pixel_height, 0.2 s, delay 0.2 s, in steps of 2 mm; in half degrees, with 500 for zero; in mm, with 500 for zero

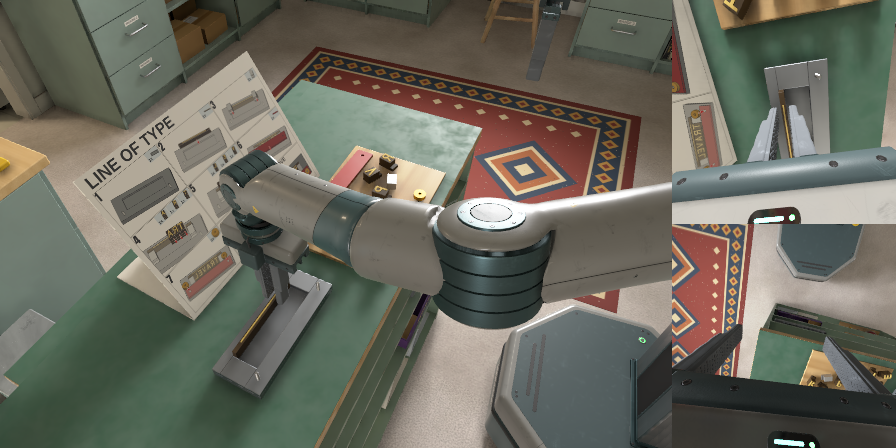R 375 509 887, 0 100 0, -37 0 -93, 128. L -126 715 490, 0 100 0, 88 0 -48, 17. Camera 1604, -2 74 67, 100 3 0

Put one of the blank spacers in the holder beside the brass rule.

R537054547 L274288449500500500505
